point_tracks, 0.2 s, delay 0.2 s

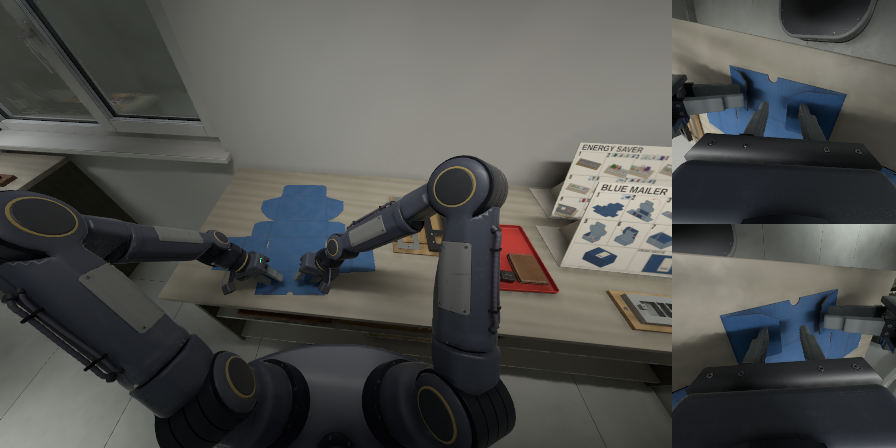R -100 178 724, -54 54 65, -84 -35 -41, 44. L -203 179 723, 54 54 65, -84 34 41, 43. Base. Head 0 50. Camera 1513, 0 -64 -77
0: (322.7, 262.2, 0.646)
1: (312.9, 280.4, 0.737)
2: (295.0, 275.5, 0.711)
10: (242.2, 262.8, 0.645)
11: (265.1, 280.8, 0.736)
12: (279.3, 276.2, 0.710)
base: (0.000, 0.000, 0.000)
head: (0.000, 0.874)

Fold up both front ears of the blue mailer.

0: (322.2, 263.1, 0.651)
1: (312.4, 281.0, 0.742)
2: (294.6, 276.1, 0.715)
10: (243.9, 263.8, 0.650)
11: (266.5, 281.7, 0.741)
12: (280.7, 277.1, 0.714)
head: (0.001, 0.874)
